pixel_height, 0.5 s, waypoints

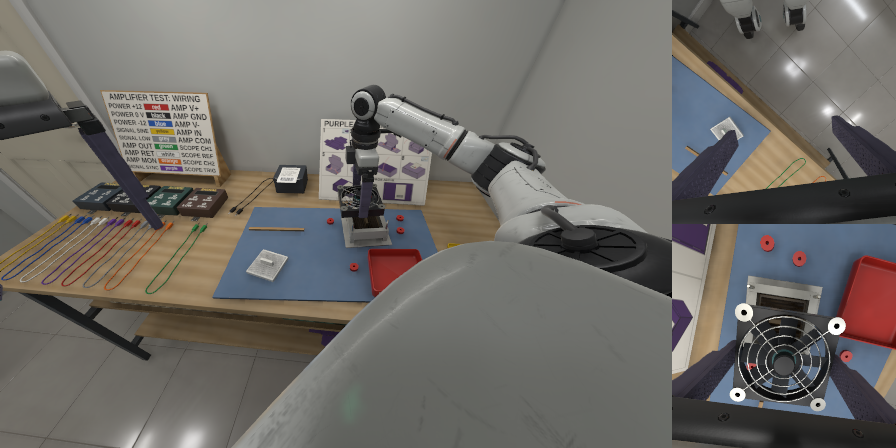R 70 397 534, 0 100 0, 8 0 -100, 119. L -280 185 161, 0 100 0, -69 0 -73, 128. Base. Head -47 43. Camera 549, 0 68 73, 100 0 0

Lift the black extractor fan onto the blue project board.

R321211145500500500492 L078247363 B500500500
